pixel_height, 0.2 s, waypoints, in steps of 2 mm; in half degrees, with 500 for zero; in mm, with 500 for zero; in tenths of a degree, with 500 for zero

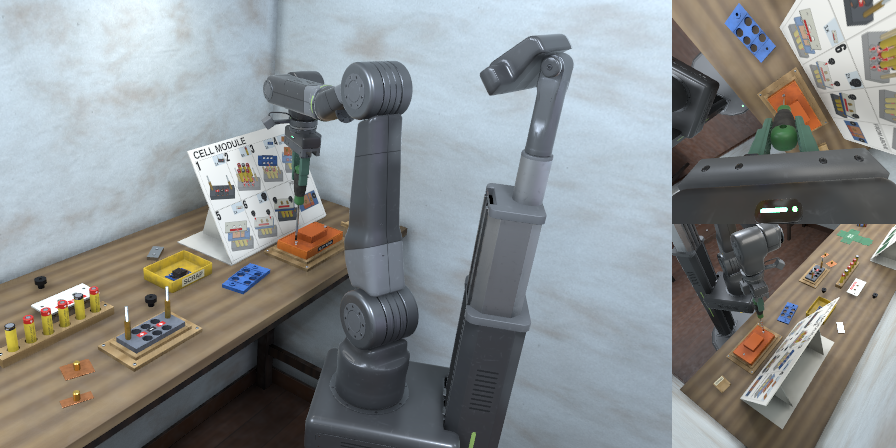R -45 545 1460, 0 100 0, -45 0 89, 31. Base. Camera 1587, 3 41 91, 100 -8 0

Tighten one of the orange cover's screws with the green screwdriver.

R299177521500444500490 B500500500
